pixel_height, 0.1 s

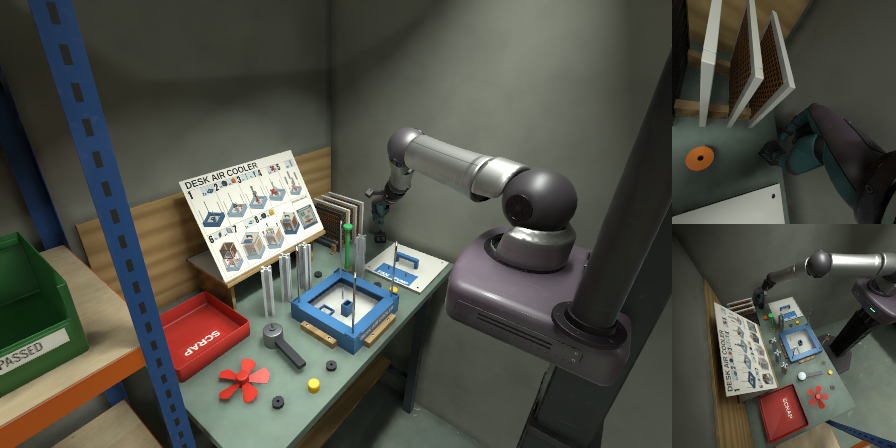R 171 639 1268, -1 100 0, -33 -1 95, 10, tips 15 29 125, 15 64 125, 6 43 75, -10 40 67, -21 39 60. Base. Camera 735, 0 46 89, 100 -1 0

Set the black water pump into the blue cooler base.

R377221094503491492501t500499500i500501500m500500500l500500500 B500500500
